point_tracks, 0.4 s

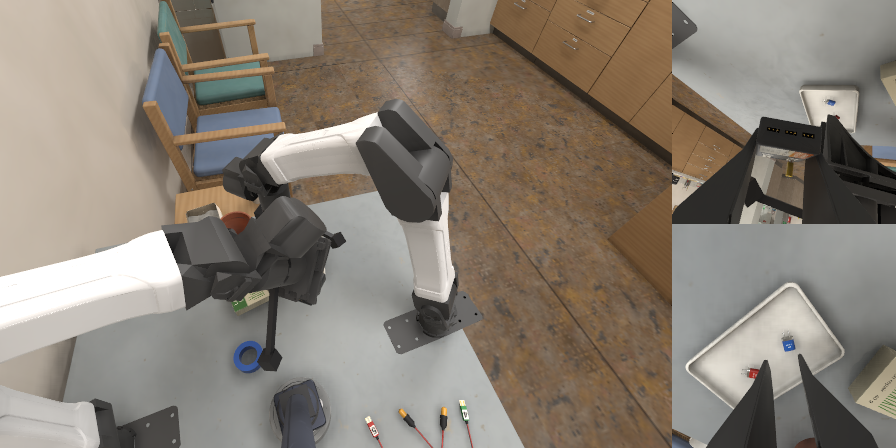R -70 65 697, 1 63 77, -38 72 -58, 24. L -51 110 552, 32 8 94, -92 -22 33, 39. Camera 638, 0 -61 -79
0: (297.6, 217.1, 0.604)
1: (307.4, 244.9, 0.710)
2: (298.7, 260.4, 0.685)
10: (270.4, 295.6, 0.439)
11: (291.0, 281.6, 0.562)
12: (321.1, 291.4, 0.543)

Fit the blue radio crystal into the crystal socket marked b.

0: (299.1, 228.9, 0.620)
1: (308.2, 252.9, 0.728)
2: (300.1, 268.6, 0.703)
10: (270.4, 295.7, 0.439)
11: (293.5, 282.3, 0.561)
12: (318.5, 290.5, 0.544)
